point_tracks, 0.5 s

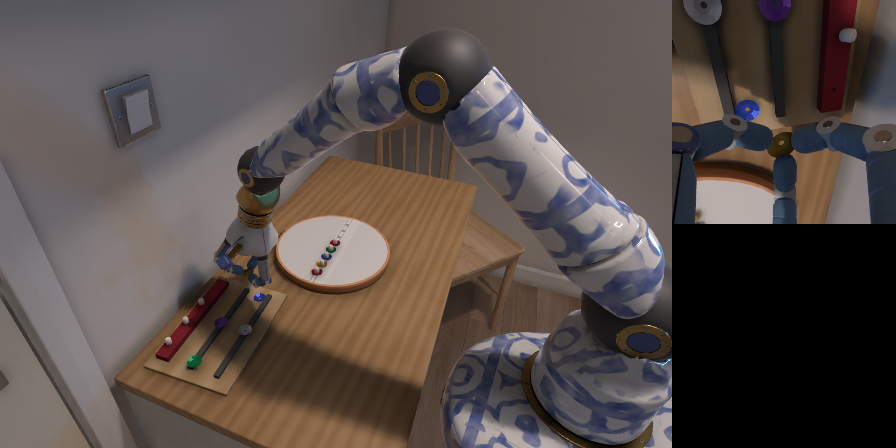R -173 97 829, -23 72 65, -60 -63 49, 16, tips 0 -18 133, 13 8 132, -13 8 131. Base. Camera 626, 3 -82 -58
0: (252.3, 228.6, 0.751)
1: (250.8, 278.9, 0.820)
2: (241.7, 266.1, 0.838)
3: (0.000, -0.018, 0.133)
4: (0.013, 0.008, 0.132)
5: (-0.013, 0.008, 0.131)
base: (0.000, 0.000, 0.000)

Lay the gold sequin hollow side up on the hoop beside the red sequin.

0: (303.5, 212.6, 0.775)
1: (284.8, 249.8, 0.861)
2: (277.6, 236.4, 0.869)
3: (0.000, -0.016, 0.131)
4: (0.011, 0.006, 0.130)
5: (-0.012, 0.006, 0.131)
